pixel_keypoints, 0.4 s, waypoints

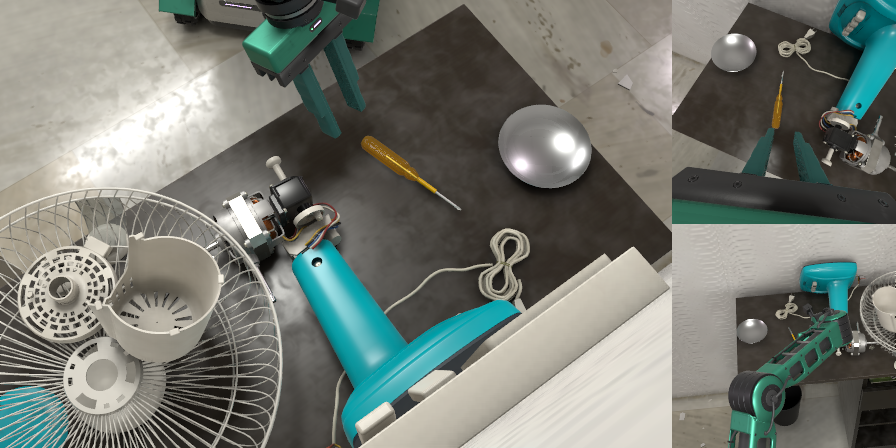R 7 -135 917, 30 54 78, -64 72 -26, 36. Camera 901, 0 -35 -94

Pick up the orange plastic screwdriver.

R508247498552328497526378496
